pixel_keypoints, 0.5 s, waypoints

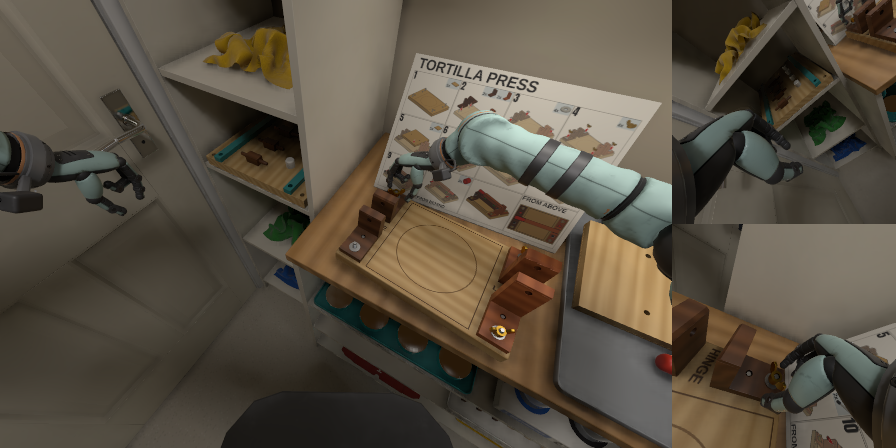R 141 -75 599, -17 70 70, -60 -63 49, 27, tips 13 12 104, 13 66 105, 5 37 63. L -331 -37 428, 0 60 80, -37 74 -56, 12, tips 12 -22 104, 13 -57 106, 6 -36 62. Base. Camera 496, 0 -60 -80

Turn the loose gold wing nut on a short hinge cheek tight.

R594388454586466477569449476t500500500i500500500m500500500 L235368499287473502301456496t500500500i500499500m500500500 B500500500
